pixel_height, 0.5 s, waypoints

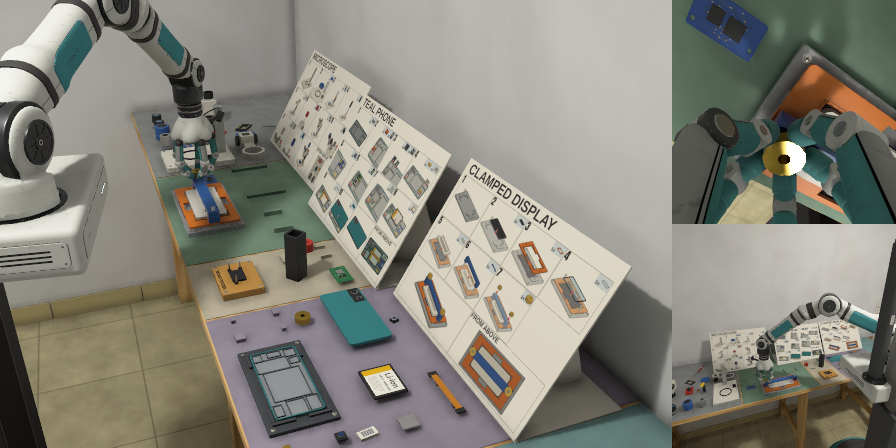R -357 682 1625, 0 100 0, 1 0 -100, 23, tips 0 -19 146, 17 -6 146, 11 16 146, -11 16 145, -18 -6 146. Base. Camera 747, 0 46 89, 100 1 0

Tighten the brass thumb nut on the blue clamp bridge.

R196170066500500500514t500492499i508497500m505507500r495507500l493498500 B500500500
